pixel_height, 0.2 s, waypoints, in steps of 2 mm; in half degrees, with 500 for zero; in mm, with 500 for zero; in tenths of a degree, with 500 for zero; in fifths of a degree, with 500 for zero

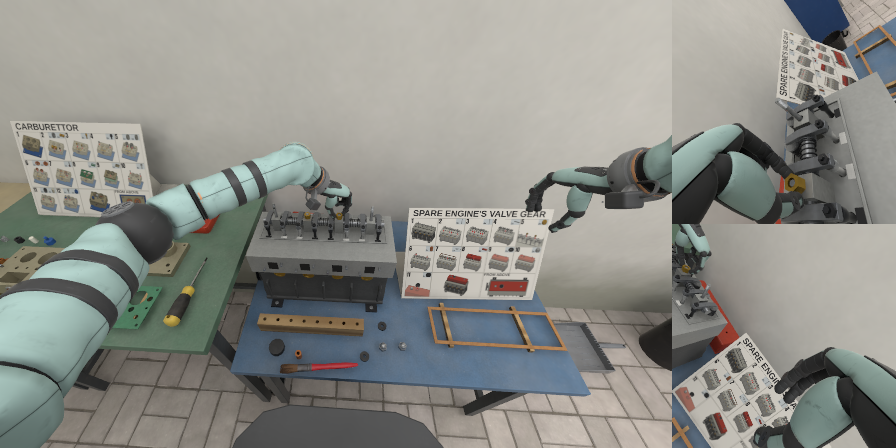R 352 301 310, 0 100 0, -15 0 99, 36, tips 12 15 104, 18 64 106, 3 63 105. L 5 461 481, -1 100 0, -87 -1 -49, 5, tips 9 -28 104, 13 -53 104, 6 -38 53. Base. Head 3 43. Camera 1469, 0 72 70, 100 0 0

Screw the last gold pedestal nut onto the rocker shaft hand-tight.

R544215584500500500499t500500500i500499500m500499500 L338214504500445499501t501500500i500499500m500500500 B500500500 E500501
